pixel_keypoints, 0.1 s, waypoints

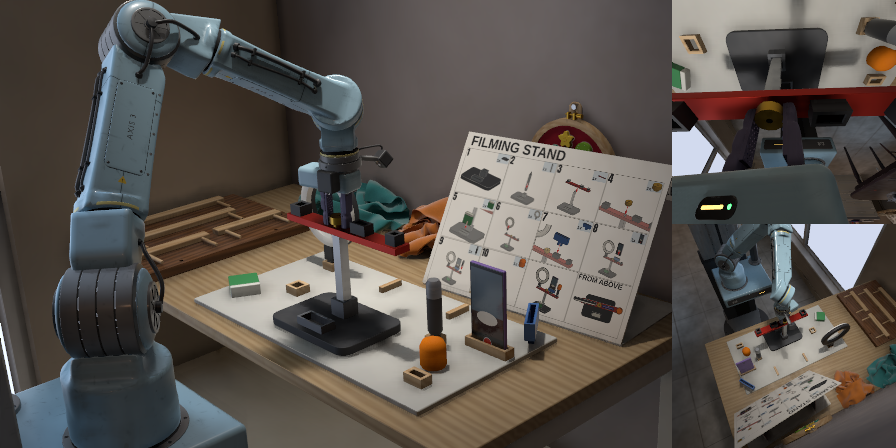R 13 -7 1617, 7 94 33, 78 16 -61, 27. Base. Camera 738, -7 -94 -33

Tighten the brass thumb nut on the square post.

R502388500503491495512494505 B500500500
